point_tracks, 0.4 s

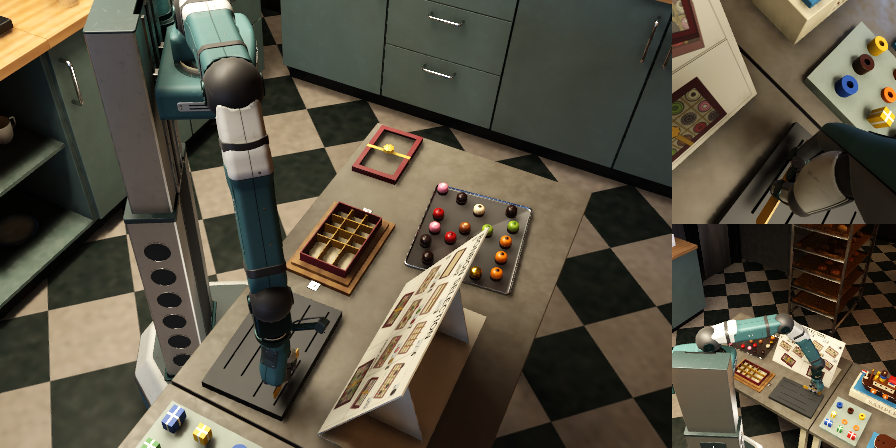R -87 277 1369, 26 18 95, -38 92 -7, 0, tips 17 50 121, 20 39 69, 4 49 120. Base. Camera 1231, 2 -70 -71
0: (269.4, 364.9, 1.255)
1: (292.8, 359.5, 1.370)
2: (288.9, 369.1, 1.368)
3: (0.017, 0.050, 0.121)
4: (0.020, 0.039, 0.069)
5: (0.004, 0.049, 0.120)
base: (0.000, 0.000, 0.000)

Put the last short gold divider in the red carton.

0: (285.3, 329.4, 1.273)
1: (298.9, 325.3, 1.392)
2: (296.8, 335.3, 1.389)
3: (0.010, 0.057, 0.118)
4: (0.020, 0.037, 0.069)
5: (0.005, 0.047, 0.119)
